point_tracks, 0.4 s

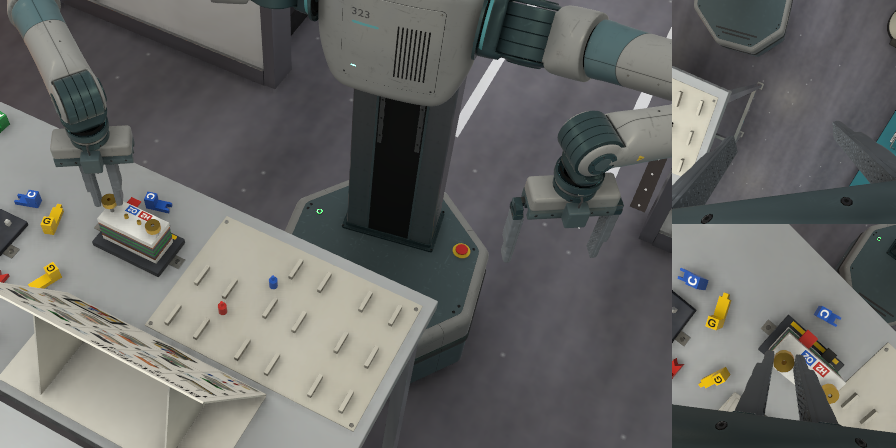R -410 -48 1634, -3 58 81, 100 -6 7, 27. L 340 41 1439, -2 58 81, 100 -5 6, 128. Base. Camera 2279, 2 -58 -81
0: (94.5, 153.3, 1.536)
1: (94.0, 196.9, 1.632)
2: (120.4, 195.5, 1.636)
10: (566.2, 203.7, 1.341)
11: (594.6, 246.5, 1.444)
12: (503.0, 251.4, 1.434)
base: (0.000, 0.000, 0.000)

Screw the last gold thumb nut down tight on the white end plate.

0: (96.1, 157.0, 1.544)
1: (97.4, 200.1, 1.640)
2: (119.9, 198.9, 1.643)
10: (566.5, 203.7, 1.341)
11: (594.8, 246.4, 1.444)
12: (503.2, 251.4, 1.434)
